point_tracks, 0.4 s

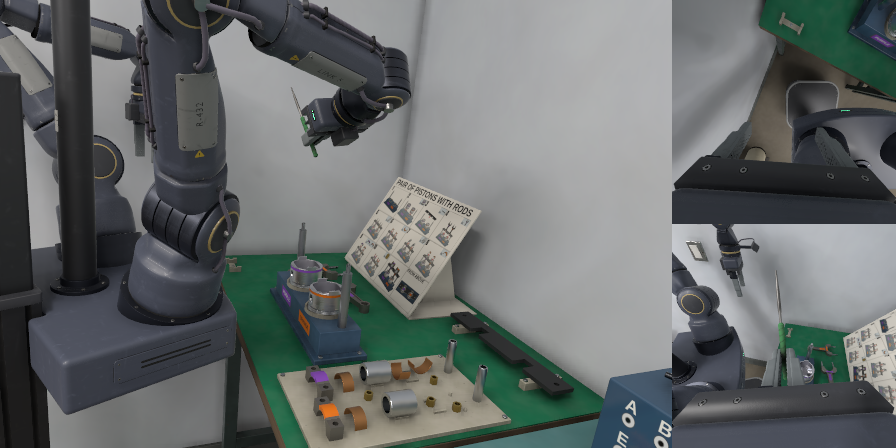R -44 -154 888, -51 23 83, 82 -17 55, 7. L -435 -161 1138, -9 96 25, 65 25 -72, 91. Base. Camera 484, 10 -96 -25
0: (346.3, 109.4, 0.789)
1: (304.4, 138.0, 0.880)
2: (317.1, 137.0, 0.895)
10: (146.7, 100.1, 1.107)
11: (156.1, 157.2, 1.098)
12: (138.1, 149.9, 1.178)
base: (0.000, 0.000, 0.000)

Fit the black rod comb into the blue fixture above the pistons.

0: (321.1, 127.8, 0.873)
1: (289.8, 164.9, 0.959)
2: (296.1, 160.3, 0.972)
10: (146.8, 100.2, 1.108)
11: (156.2, 157.2, 1.098)
12: (138.2, 150.0, 1.178)
